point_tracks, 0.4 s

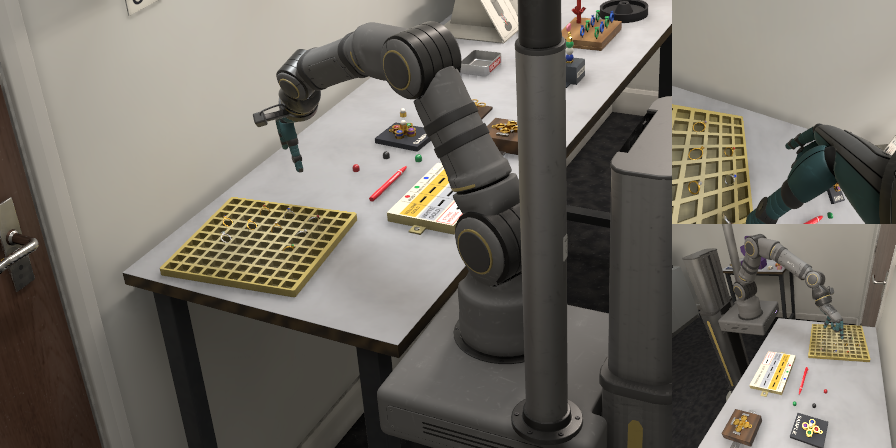R -77 -120 1952, 11 86 50, -29 -46 84, 60, tips 13 -11 103, 13 88 104, 5 37 62. Base. Camera 1844, -11 -86 -50
0: (281.9, 90.8, 1.892)
1: (296.9, 163.4, 1.919)
2: (285.1, 144.9, 1.986)
3: (0.013, -0.011, 0.103)
4: (0.013, 0.088, 0.104)
5: (0.005, 0.037, 0.062)
base: (0.000, 0.000, 0.000)

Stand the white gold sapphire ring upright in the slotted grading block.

0: (285.2, 108.1, 1.909)
1: (298.8, 177.9, 1.942)
2: (289.3, 162.6, 1.996)
3: (0.013, 0.002, 0.104)
4: (0.013, 0.075, 0.105)
5: (0.005, 0.036, 0.062)
